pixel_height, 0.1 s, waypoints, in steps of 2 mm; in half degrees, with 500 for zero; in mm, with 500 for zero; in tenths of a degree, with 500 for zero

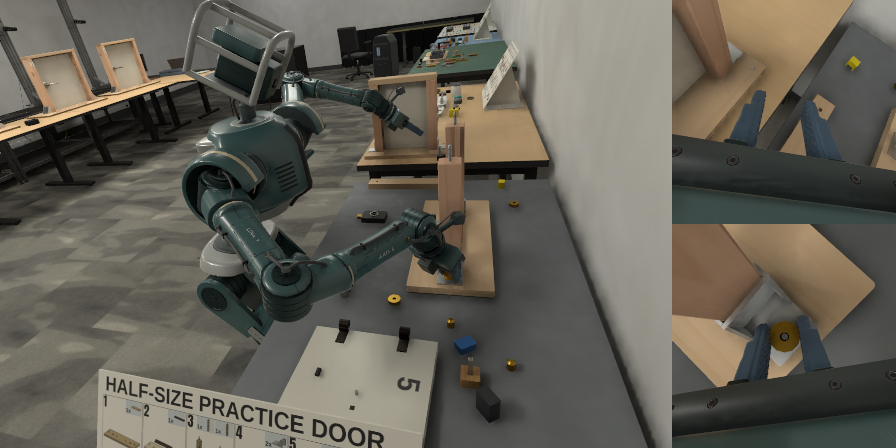R 188 591 777, 39 86 32, 62 1 -78, 28. L 237 443 1447, 76 65 10, 13 -1 -99, 38. Base. Camera 1378, -7 48 88, 99 14 0

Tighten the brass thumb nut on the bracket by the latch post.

R449272393501558500492 L417130467 B500500500
